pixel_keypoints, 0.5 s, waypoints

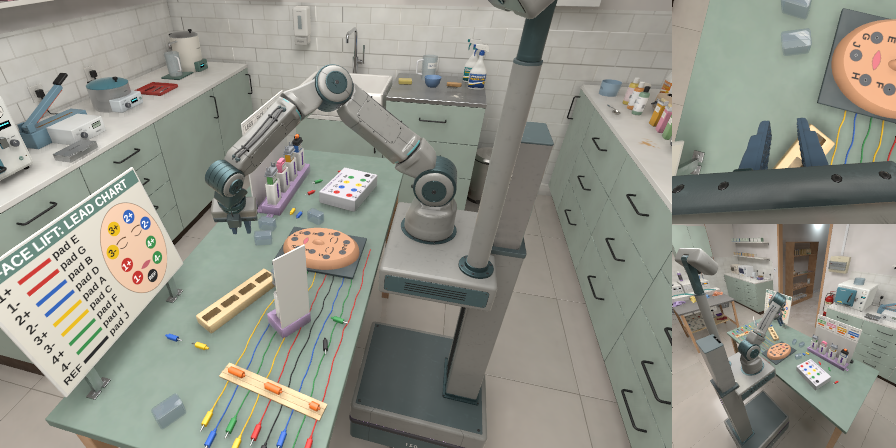R -263 14 1122, -3 53 85, 100 -4 6, 27. Base. Camera 831, -1 -81 -58

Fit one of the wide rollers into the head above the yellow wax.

R386557383380599379398589396 B500500500
